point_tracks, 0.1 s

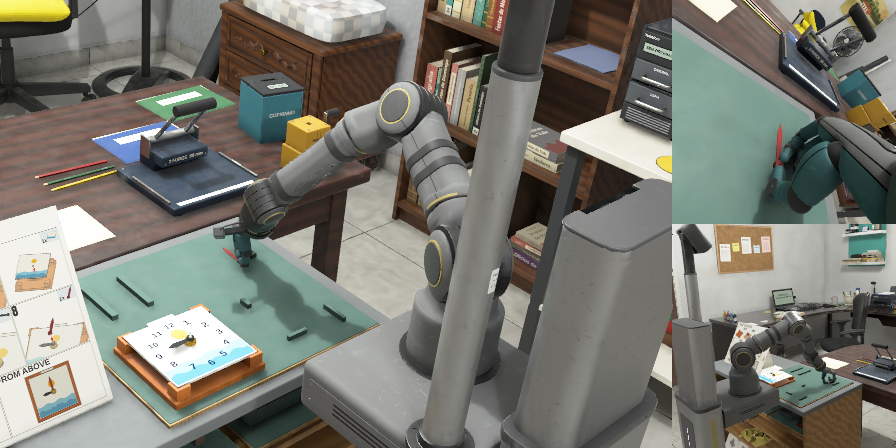R -178 71 1804, -11 86 49, -26 -50 82, 1, tips 15 28 90, 16 48 91, 6 37 56. Base. Camera 974, 10 -86 -49
0: (243.9, 205.0, 1.745)
1: (241.0, 263.9, 1.796)
2: (239.0, 257.8, 1.813)
3: (0.015, 0.028, 0.090)
4: (0.016, 0.048, 0.091)
5: (0.006, 0.037, 0.056)
base: (0.000, 0.000, 0.000)

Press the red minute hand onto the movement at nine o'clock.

0: (243.8, 204.4, 1.744)
1: (240.9, 263.2, 1.795)
2: (239.0, 257.5, 1.812)
3: (0.015, 0.032, 0.089)
4: (0.016, 0.045, 0.090)
5: (0.006, 0.037, 0.055)
